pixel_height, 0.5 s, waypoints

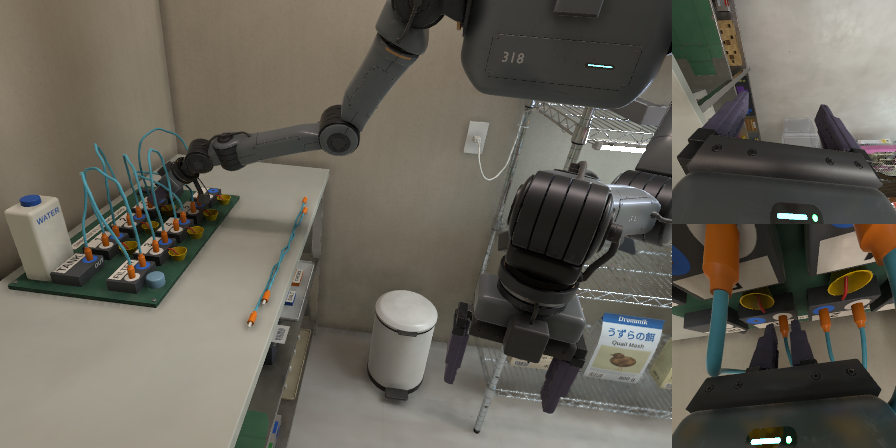R -468 515 1042, -71 68 18, -20 5 -98, 21. L 205 364 321, 0 100 0, 95 0 -32, 94. Base. Camera 590, 3 48 88, 100 -6 0

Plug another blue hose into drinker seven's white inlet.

R184176148505497496500 L499380226 B500500500
